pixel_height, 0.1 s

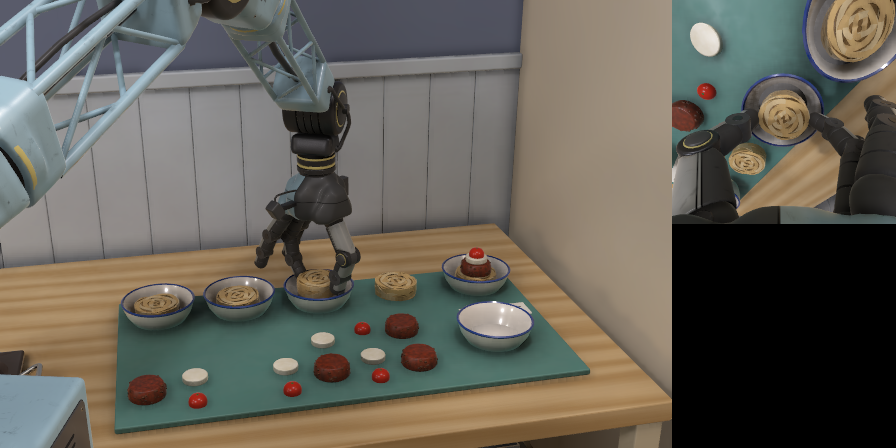R -35 618 1306, 0 100 0, -70 0 71, 63, tips 0 -44 176, 30 106 171, 0 42 178, -30 105 171. Base. Camera 665, 0 38 93, 100 1 0

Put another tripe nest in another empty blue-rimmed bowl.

R318267058500501500502t500499500i500500500m500500500r500501500 B500500500
